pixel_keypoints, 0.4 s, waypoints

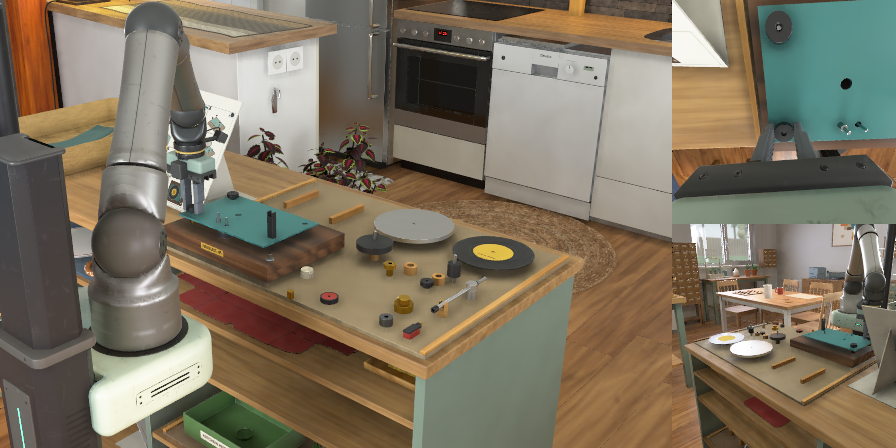R -319 -40 1908, -1 92 38, 78 25 -57, 26. Base. Camera 784, 1 -92 -38

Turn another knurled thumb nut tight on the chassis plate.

R354395500360467502356476498 B500500500
